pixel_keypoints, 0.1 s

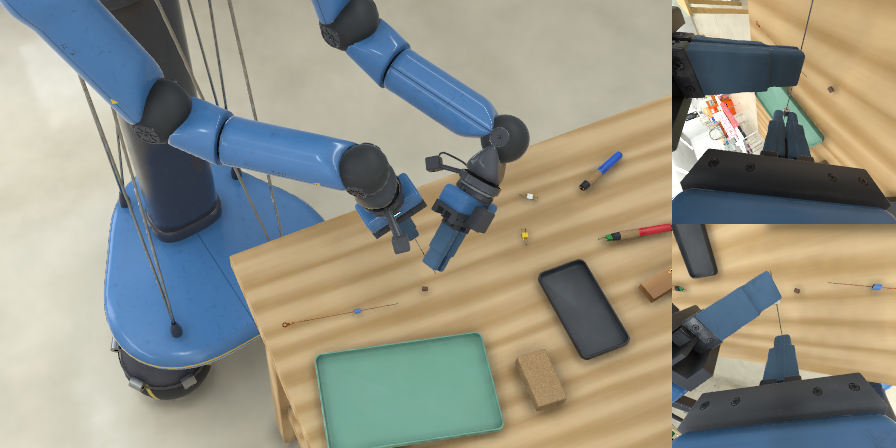R 119 9 1598, 35 39 85, -83 55 9, 0. L 161 59 1567, -46 86 21, 65 16 74, 7. Camera 1488, 0 -51 -86

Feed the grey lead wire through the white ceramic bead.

R555475494583514494570526494 L634457500602555498594552502
